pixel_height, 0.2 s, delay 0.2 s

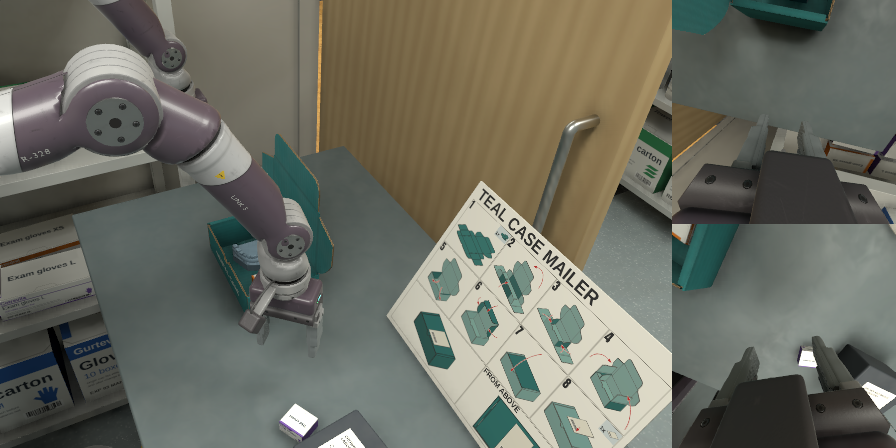R -44 741 603, 2 100 1, 96 -1 -28, 71. L -259 696 1040, 12 99 7, -88 14 -45, 40. Base. Camera 846, 3 64 76, 100 -4 0

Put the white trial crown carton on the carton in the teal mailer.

R298397078500537501500 L194151150 B500500500
